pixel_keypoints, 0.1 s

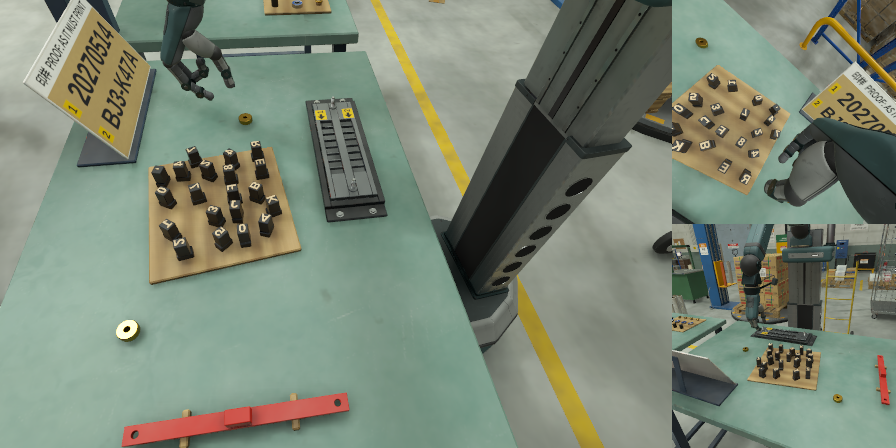R -204 -234 640, 46 49 74, -88 35 32, 17, tips 15 24 124, 16 69 125, 6 44 74. Base. Camera 555, 4 -60 -80

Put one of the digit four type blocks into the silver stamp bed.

R332215536391306513373318521t500498500i500502500m500500501
